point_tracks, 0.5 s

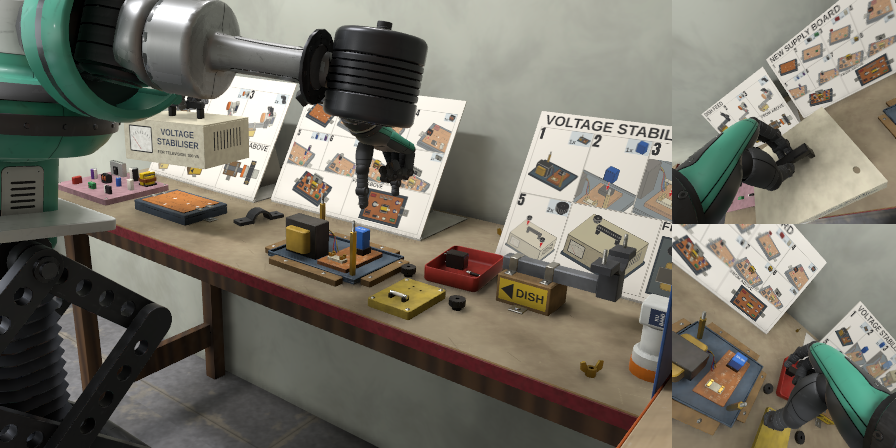R 75 -50 1167, 2 95 30, 64 -24 73, 50, tips 15 2 125, 15 90 125, 6 43 74, -10 41 66, -21 39 60. L -295 -239 1360, -1 95 31, -47 27 -84, 8, tips 15 -36 124, 24 -59 125, 8 -59 126, -9 -34 65, -21 -40 53. Base. Camera 1192, 1 -95 -32
0: (379.4, 122.3, 1.130)
1: (366.6, 197.7, 1.141)
2: (391.4, 188.9, 1.192)
3: (0.015, 0.002, 0.125)
4: (0.015, 0.090, 0.125)
5: (0.006, 0.043, 0.074)
6: (-0.010, 0.041, 0.066)
7: (-0.021, 0.039, 0.060)
10: (181.8, 38.3, 1.322)
11: (180.4, 102.2, 1.348)
12: (189.7, 100.5, 1.371)
13: (0.015, -0.036, 0.124)
14: (0.024, -0.059, 0.125)
15: (0.008, -0.059, 0.126)
16: (-0.009, -0.034, 0.065)
17: (-0.021, -0.040, 0.053)
base: (0.000, 0.000, 0.000)

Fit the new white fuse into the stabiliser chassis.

0: (386.5, 146.0, 1.052)
1: (391.6, 225.6, 1.058)
2: (406.6, 219.2, 1.088)
3: (0.016, 0.024, 0.106)
4: (0.017, 0.068, 0.107)
10: (181.5, 37.5, 1.321)
11: (181.5, 101.2, 1.350)
12: (188.2, 100.0, 1.367)
13: (0.019, -0.067, 0.108)
14: (0.021, -0.043, 0.118)
15: (0.006, -0.045, 0.118)
16: (-0.009, -0.034, 0.066)
17: (-0.021, -0.040, 0.052)
